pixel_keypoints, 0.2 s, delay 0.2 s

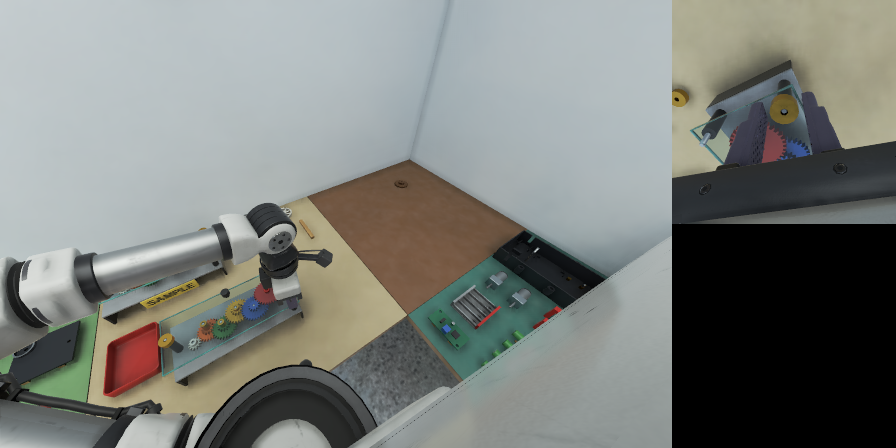R -104 165 517, 0 70 71, 33 67 -67, 34. Base. Camera 592, 0 -71 -71

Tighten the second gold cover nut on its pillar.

R445560500453599479455610522 B500500500
